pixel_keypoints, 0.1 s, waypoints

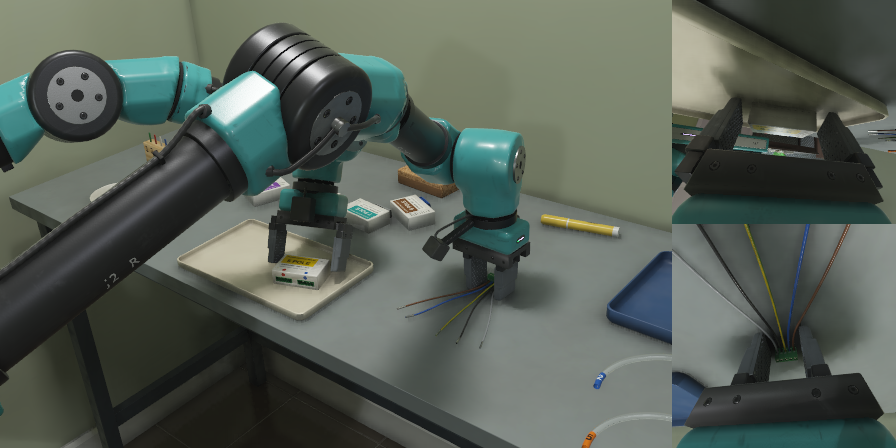R 222 83 1120, 9 88 46, -70 -28 66, 38. L -44 54 1193, -11 99 0, 92 11 -37, 94. Camera 1405, -8 -88 -46

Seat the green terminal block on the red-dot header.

R652474500657589511646581489 L479434500505557500437543499
